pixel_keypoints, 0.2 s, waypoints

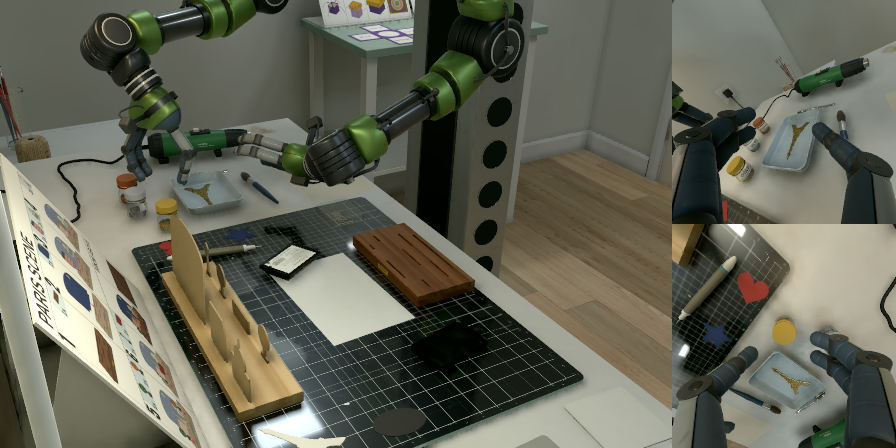R -303 -89 1267, 0 88 47, -95 -15 27, 57, tips 0 -38 145, 12 36 146, -12 36 146. L -150 -131 1352, -83 -19 53, 48 27 84, 62, tips 0 40 145, 12 -39 147, -12 -39 147. Base. Camera 634, 0 -88 -47

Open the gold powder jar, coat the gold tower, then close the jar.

R320332504348434503308425504t500499500i500500500m500500500 L471408500432406502405381498t500501500m500500500 B500500500
